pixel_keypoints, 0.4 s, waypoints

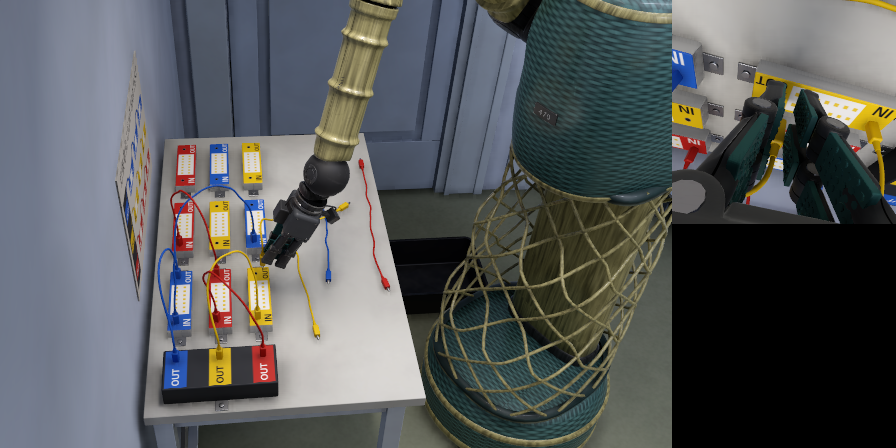R -123 63 1589, -46 68 57, 9 67 -73, 11. Camera 1219, 4 -73 -68

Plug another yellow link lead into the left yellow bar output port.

R457486514432541510433552515
